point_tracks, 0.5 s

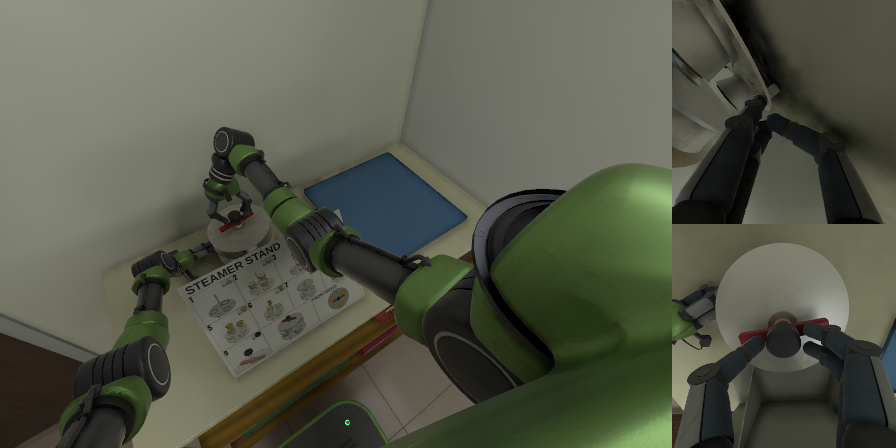R -306 -27 866, 1 61 79, 81 -47 35, 42, tips 0 -30 145, 12 29 147, -12 29 146. L -426 85 975, 42 -30 86, -69 50 52, 0, tips 0 -9 135, 12 -28 158, -12 -12 156. Base. Head -33 51. Camera 838, 0 -62 -78
0: (220.2, 185.3, 0.771)
1: (223.5, 218.7, 0.855)
2: (242.8, 209.2, 0.877)
3: (0.000, -0.030, 0.145)
4: (0.012, 0.029, 0.147)
5: (-0.012, 0.029, 0.146)
10: (177.5, 262.7, 0.872)
11: (207.8, 249.4, 0.980)
12: (210.5, 246.6, 0.970)
13: (0.000, -0.009, 0.135)
14: (0.012, -0.028, 0.158)
15: (-0.012, -0.012, 0.156)
base: (0.000, 0.000, 0.000)
head: (-0.576, 0.898)

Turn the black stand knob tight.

0: (220.1, 185.1, 0.770)
1: (225.5, 221.0, 0.848)
2: (239.6, 207.2, 0.881)
4: (0.012, 0.029, 0.146)
10: (178.7, 263.8, 0.875)
11: (208.6, 250.8, 0.984)
12: (211.4, 248.1, 0.974)
13: (0.000, -0.011, 0.134)
14: (0.012, -0.010, 0.155)
15: (-0.012, -0.010, 0.155)
head: (-0.579, 0.898)
